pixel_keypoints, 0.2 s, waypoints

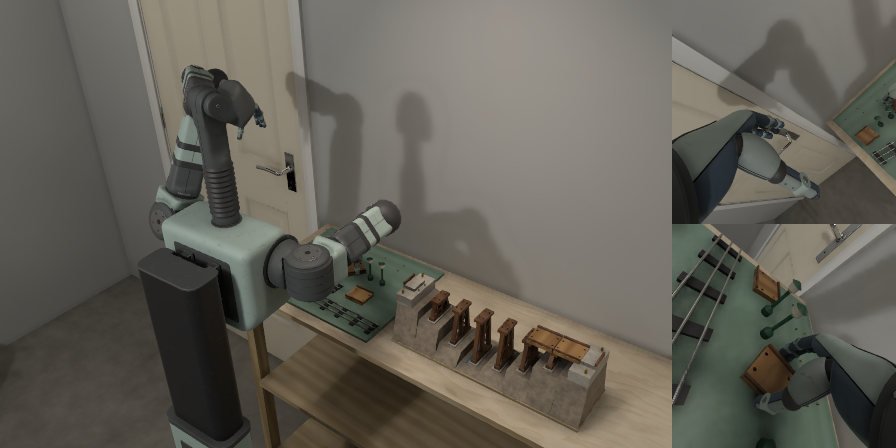R 57 129 2114, 6 85 52, -23 -50 84, 63, tips 13 2 105, 20 79 106, 6 78 106, -8 34 55. L -246 -273 1974, 6 85 52, -60 45 -66, 81, tips 13 10 103, 18 -89 104, 3 -89 105, -11 -90 102. Base. Camera 2092, -6 -85 -52

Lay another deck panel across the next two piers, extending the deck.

R515514501520572503514552500t500503500i500498500m500495500r500500500 L410301500 B500500500
